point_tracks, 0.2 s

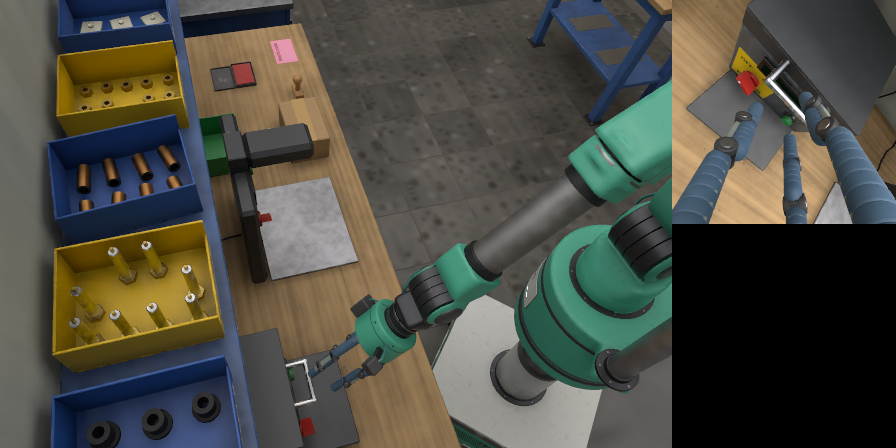R -17 291 1018, -64 58 50, -71 -19 -68, 50. Camera 1234, 5 -55 -84
0: (366.9, 342.1, 0.957)
1: (338.7, 370.6, 1.041)
2: (313.1, 370.5, 0.994)

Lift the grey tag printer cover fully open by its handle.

0: (356.5, 348.0, 0.972)
1: (329.2, 375.5, 1.056)
2: (303.7, 375.7, 1.009)
